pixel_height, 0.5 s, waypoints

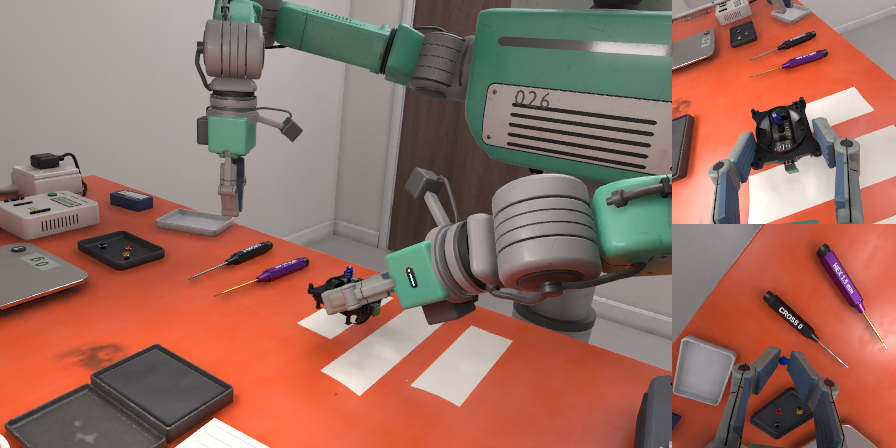R -134 234 739, 0 100 -1, -5 -1 -100, 11. L 41 248 510, -59 56 58, 71 2 70, 58. Base. Camera 310, 2 32 95, 100 -7 0

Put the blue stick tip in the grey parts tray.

R202200055501565500497 L356292062500500500491 B500500500
